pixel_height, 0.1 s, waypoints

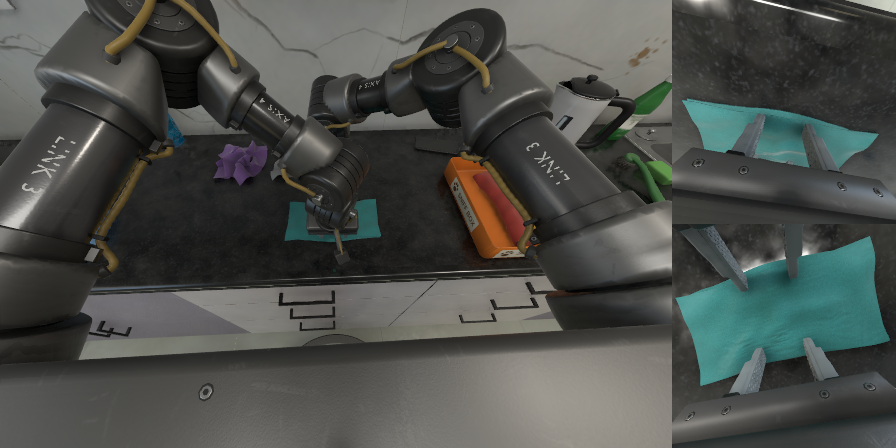R -8 506 412, 0 96 -29, -100 0 0, 53. L -8 505 311, 0 96 29, -100 0 -1, 53. Base. Head -3 56. Camera 522, 0 83 56, 100 0 0

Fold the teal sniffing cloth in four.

R332204011500500500500 L332233013500500501500 B500500499 E499500
